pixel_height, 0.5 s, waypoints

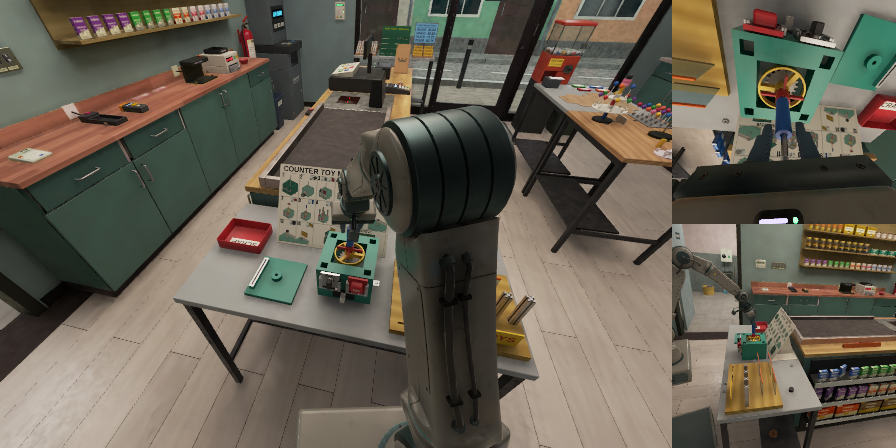R 42 527 578, -2 92 38, -100 0 -4, 32. Base. Head -1 41. Camera 734, 0 66 75, 100 0 0

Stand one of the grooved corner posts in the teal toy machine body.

R351222235498500500500 E499500
